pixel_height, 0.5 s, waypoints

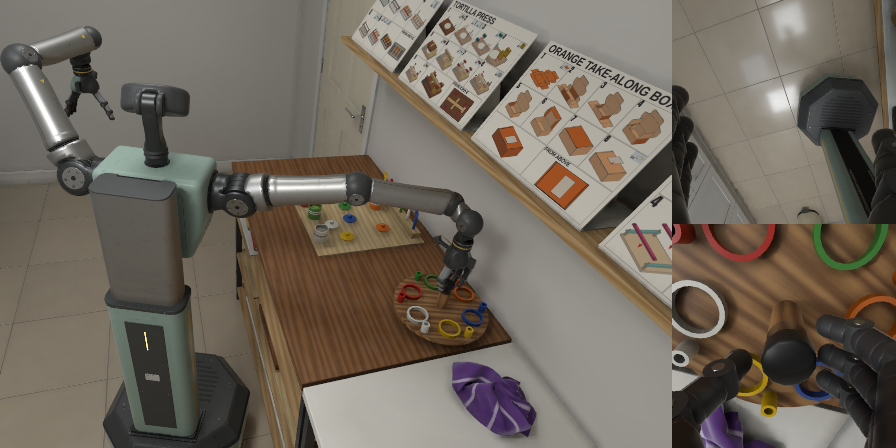R 469 967 1095, -1 100 0, 74 1 67, 48, tips 0 -33 145, 23 31 147, 0 33 147, -23 31 146. L -819 785 1653, 0 100 0, 100 0 -6, 126, tips 0 76 145, 23 -74 147, 0 -74 147, -23 -74 147. Base. Camera 1104, 7 58 81, 99 -12 0

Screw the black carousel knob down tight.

R448282137500375501499t500500500i500499500m500499500r500499500 L090112319500500500500 B499500500
